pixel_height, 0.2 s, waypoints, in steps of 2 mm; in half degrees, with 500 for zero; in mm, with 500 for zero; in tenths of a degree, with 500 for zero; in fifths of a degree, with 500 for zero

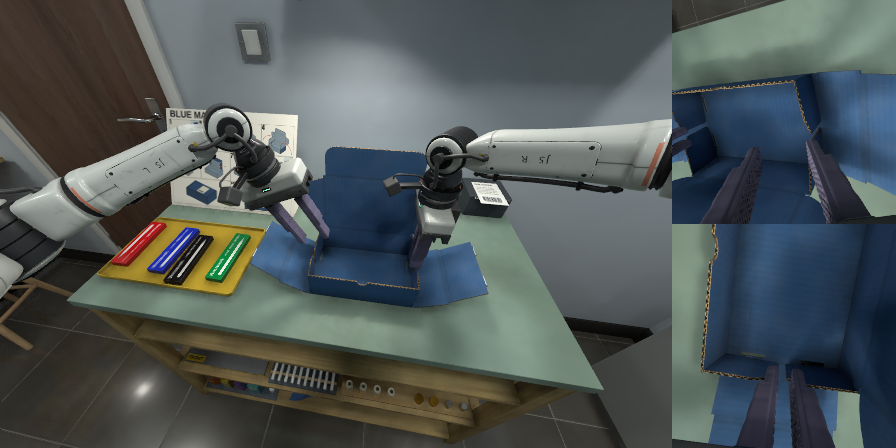R 180 425 355, 0 100 0, 15 0 99, 13. L -50 367 376, 43 90 5, -90 42 15, 47. Base. Head 10 42. Camera 1319, 0 67 74, 100 0 0

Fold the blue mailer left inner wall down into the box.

R414261441500500500502 L286221487500497497500 B500500500
